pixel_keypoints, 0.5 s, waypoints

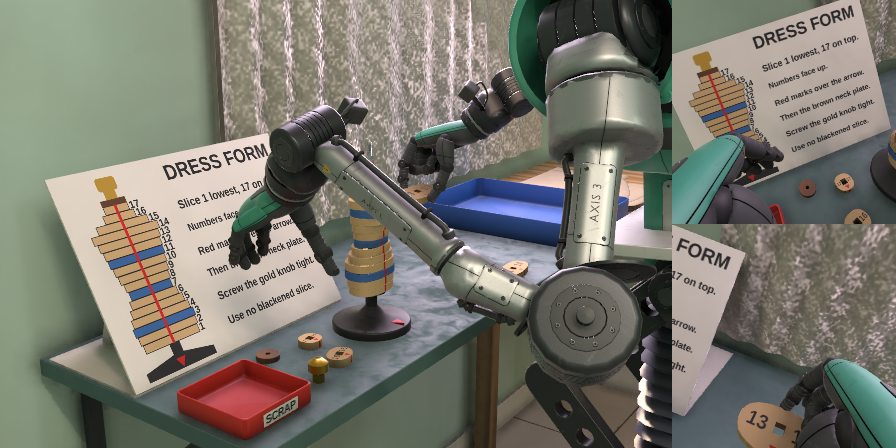R 137 -58 1411, -30 95 10, -75 -30 59, 27, tips 15 16 124, 14 73 125, 7 44 64, -10 41 57, -21 40 52. L -53 43 1046, 26 80 54, 79 15 -60, 96, tips 15 12 123, 21 -106 124, 4 -106 125, -13 -107 122, -28 -104 102. Camera 496, -2 -96 -27

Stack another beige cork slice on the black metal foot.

R585271435573384431556379425t501513498i502488497m500501498r500502499l500501499 L428430500
